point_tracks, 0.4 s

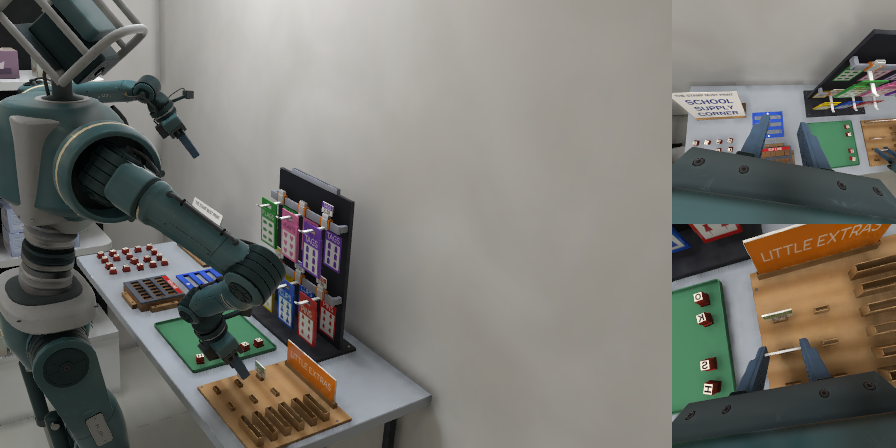R -222 326 1483, 34 75 57, 57 32 -76, 43. L -401 -204 1831, 48 74 47, 34 34 -88, 40. Base. Camera 866, 7 -94 -34
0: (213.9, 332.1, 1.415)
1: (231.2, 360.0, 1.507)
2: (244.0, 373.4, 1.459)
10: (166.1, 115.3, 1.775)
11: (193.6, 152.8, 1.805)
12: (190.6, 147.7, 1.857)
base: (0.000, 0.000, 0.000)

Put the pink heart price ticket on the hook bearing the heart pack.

0: (220.4, 292.9, 1.417)
1: (237.8, 323.6, 1.507)
2: (249.7, 334.9, 1.463)
10: (166.1, 115.2, 1.775)
11: (193.5, 152.7, 1.805)
12: (190.5, 147.6, 1.857)
